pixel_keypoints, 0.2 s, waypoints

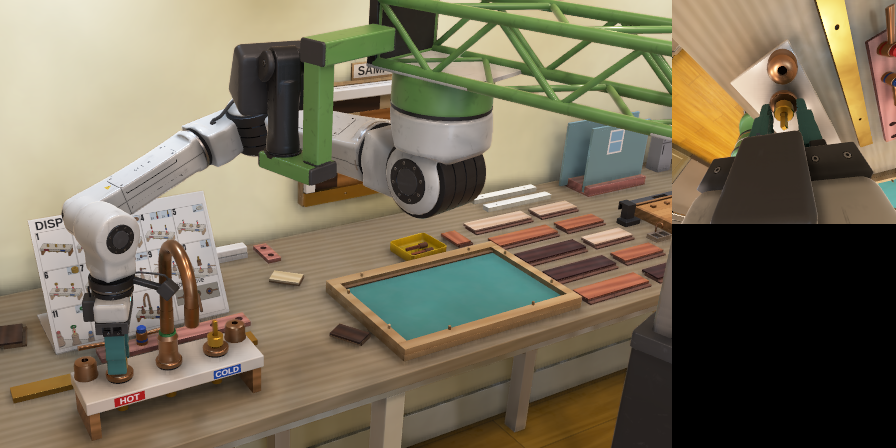R -348 215 1364, -3 91 41, -13 -41 90, 35. Base. Camera 1670, 3 -91 -41

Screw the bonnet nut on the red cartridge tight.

R278601500283704512284694488 B500500500
